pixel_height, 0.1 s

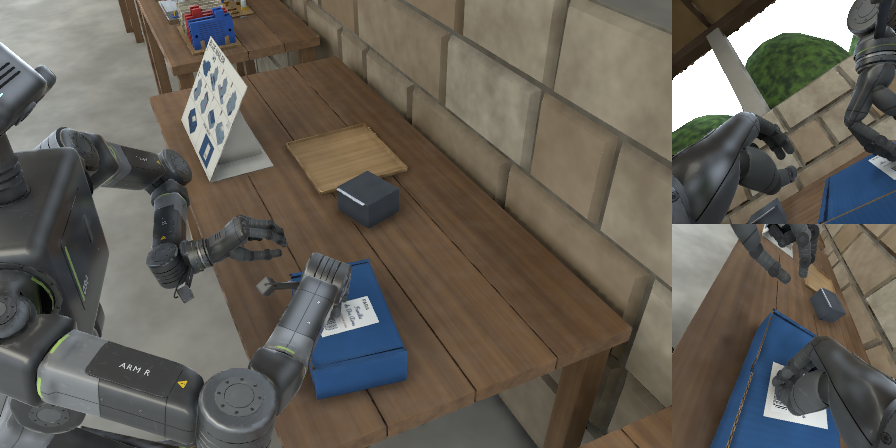R -77 877 849, 0 100 0, -4 0 100, 0, tips 14 41 122, 22 49 125, 4 48 124, -12 51 122, -27 78 109. L -166 797 970, 88 44 20, -42 90 -10, 15, tips 15 -32 124, 24 -62 125, 7 -62 125, -10 -41 66, -21 -39 60. Base. Camera 973, -4 61 79, 100 6 0

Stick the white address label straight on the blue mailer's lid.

R322315098500500500500t500501499i500501501m500501500r500500500l500500500 L277246176500500500501t500500500i500501500m500500500r500500500l500500500 B500500500
